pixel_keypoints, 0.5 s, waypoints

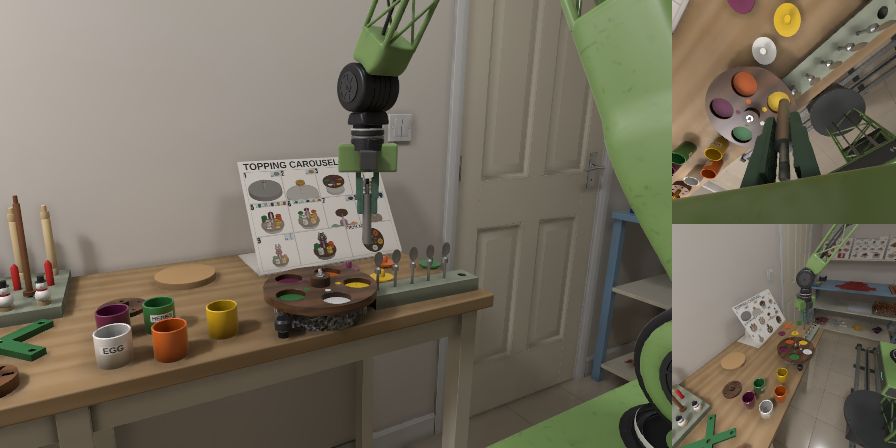R 62 -18 893, 1 97 23, 100 0 -3, 16. Base. Camera 376, 0 -97 -23

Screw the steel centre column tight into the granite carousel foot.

R486411467483505462491504475 B500500500
